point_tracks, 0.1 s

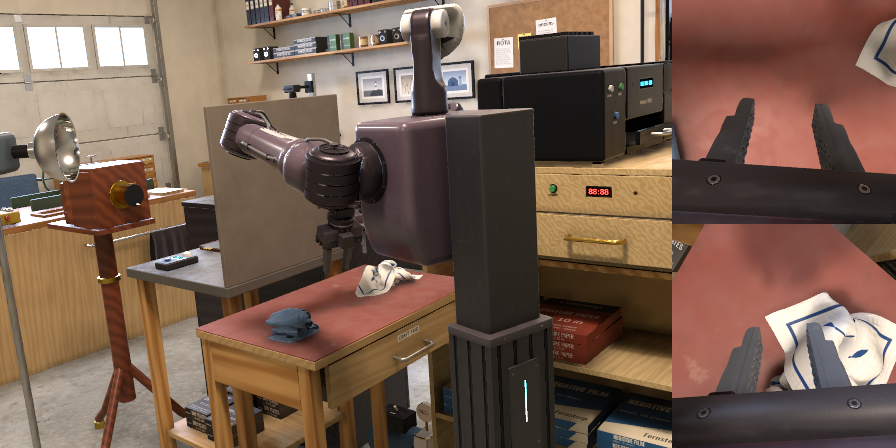R 108 72 2092, 8 92 39, 100 -8 -2, 34. L 0 110 1810, -9 88 47, 87 -16 46, 45. Base. Camera 1372, -8 -98 -19
0: (368.5, 209.9, 2.045)
1: (362.0, 247.7, 2.093)
2: (380.1, 246.2, 2.092)
10: (339.3, 224.8, 1.753)
11: (346.0, 263.0, 1.825)
12: (324.1, 267.8, 1.795)
base: (0.000, 0.000, 0.000)

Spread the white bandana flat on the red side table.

0: (368.7, 211.8, 2.046)
1: (362.2, 249.6, 2.094)
2: (380.3, 248.1, 2.093)
10: (352.2, 225.6, 1.794)
11: (357.1, 262.0, 1.868)
12: (339.2, 265.3, 1.849)
